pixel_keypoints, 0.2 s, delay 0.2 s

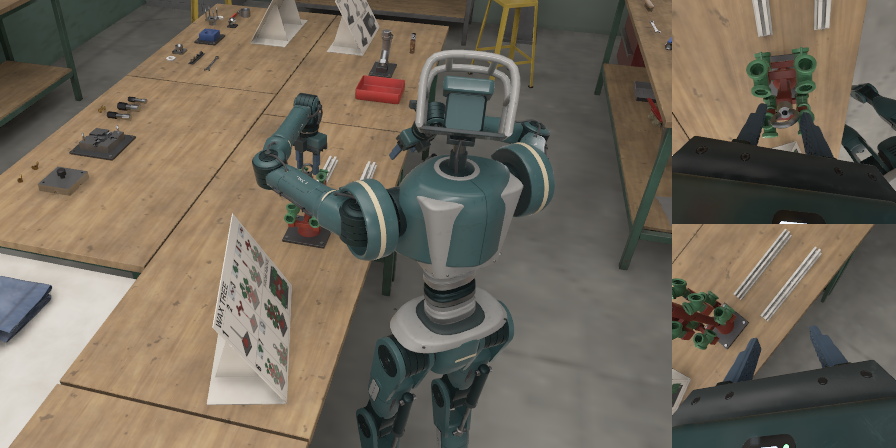R 204 -220 1972, -34 38 86, 82 -33 47, 69. L -85 -171 1962, -1 80 60, 84 34 -43, 47. Base. Camera 1283, 1 -80 -60

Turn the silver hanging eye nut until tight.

L471362500482412512460417489
